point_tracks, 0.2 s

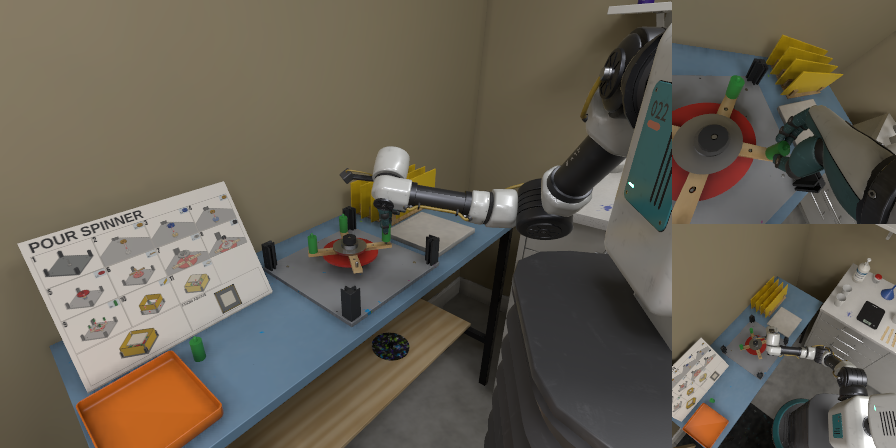R 130 6 1021, 5 90 43, 14 -43 89, 16, tips 14 31 124, 23 62 125, 6 63 125, -10 43 56, -22 41 51. Base. Camera 573, -5 -90 -44
0: (384.7, 182.2, 0.969)
1: (384.3, 228.4, 1.005)
2: (384.7, 222.3, 1.037)
3: (0.014, 0.031, 0.124)
4: (0.023, 0.062, 0.125)
5: (0.006, 0.063, 0.125)
6: (-0.010, 0.043, 0.056)
7: (-0.022, 0.041, 0.051)
base: (0.000, 0.000, 0.000)

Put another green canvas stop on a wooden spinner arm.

0: (384.5, 185.8, 0.973)
1: (384.2, 230.3, 1.015)
2: (384.5, 226.7, 1.034)
3: (0.014, 0.044, 0.120)
4: (0.022, 0.058, 0.124)
5: (0.006, 0.053, 0.121)
7: (-0.021, 0.041, 0.051)
